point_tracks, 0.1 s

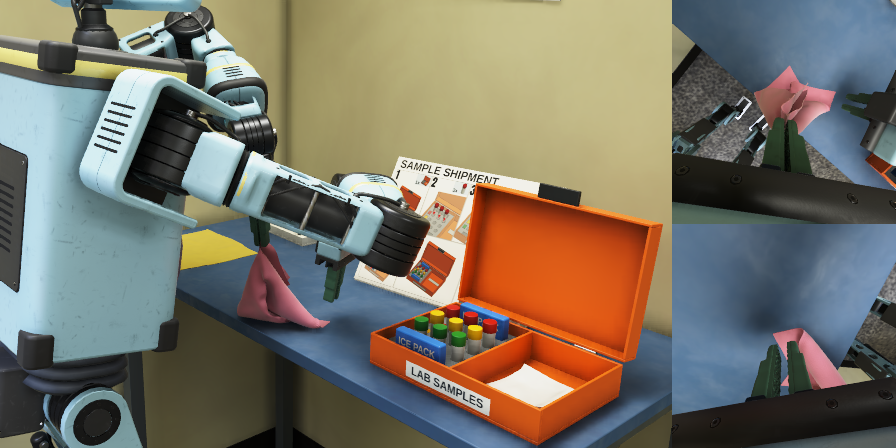R -8 135 1549, -18 92 35, -44 24 -87, 10. L -141 28 1514, 5 88 48, 95 11 -30, 2. Base. Camera 636, 2 -96 -28
0: (341.9, 235.9, 1.508)
1: (334.0, 290.2, 1.562)
2: (327.3, 295.0, 1.536)
10: (254.6, 180.6, 1.457)
11: (266.2, 238.4, 1.511)
12: (255.3, 237.0, 1.518)
base: (0.000, 0.000, 0.000)

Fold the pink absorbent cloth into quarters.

0: (334.9, 241.4, 1.527)
1: (327.0, 295.0, 1.580)
2: (321.2, 300.1, 1.554)
10: (254.6, 180.5, 1.457)
11: (265.6, 238.3, 1.511)
12: (255.9, 237.1, 1.517)
